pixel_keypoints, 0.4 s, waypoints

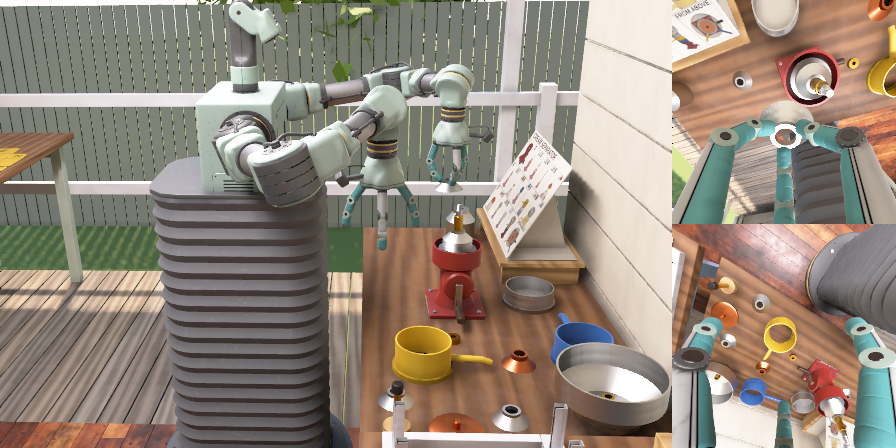R 91 7 1391, 1 93 36, 4 -36 93, 142, tips 0 -82 147, 71 41 147, -71 41 147. L 288 -117 1765, 1 93 37, 16 36 -92, 28, tips 0 23 146, 18 -9 146, -20 -12 146. Base. Camera 861, -1 -93 -36

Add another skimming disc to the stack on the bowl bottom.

R545418500545527500543482500 L625377463625451467620445460t500487495i482509490m517510491 B500500501
